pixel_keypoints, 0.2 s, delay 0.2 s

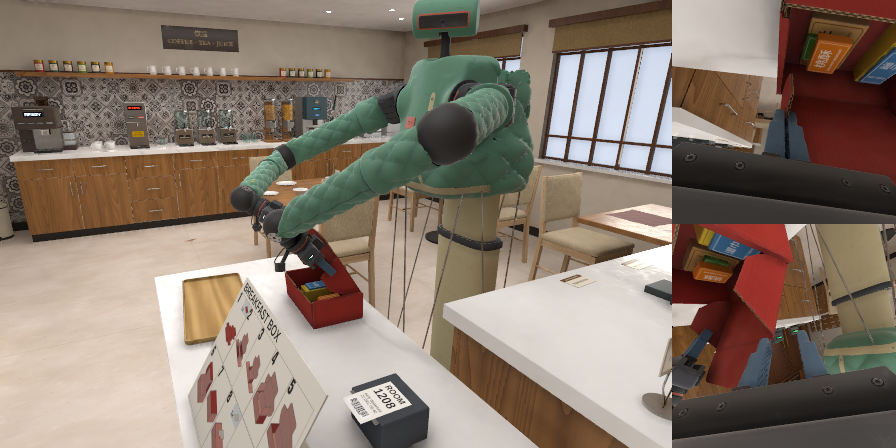R -128 9 1400, 89 45 -4, 20 -31 93, 33. L -16 133 1194, 64 61 47, -33 -34 88, 2. Base. Camera 1499, 0 -96 -29

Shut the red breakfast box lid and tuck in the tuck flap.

R434476519458502497467492499 L465531500491564504495571497 B500500500
